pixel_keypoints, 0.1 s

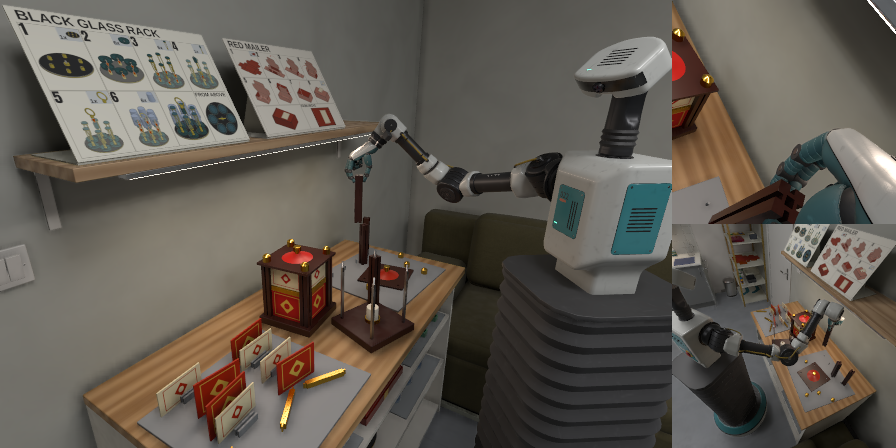R 86 -169 1408, -1 94 34, -100 -1 -1, 22, tips 16 29 124, 23 66 125, 7 66 125, -10 42 56, -22 42 51. Base. Camera 724, 0 -94 -33

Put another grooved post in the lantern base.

R524374487526423488519423488t502523492i498487496m499488496r500500500l501499501 B500500500
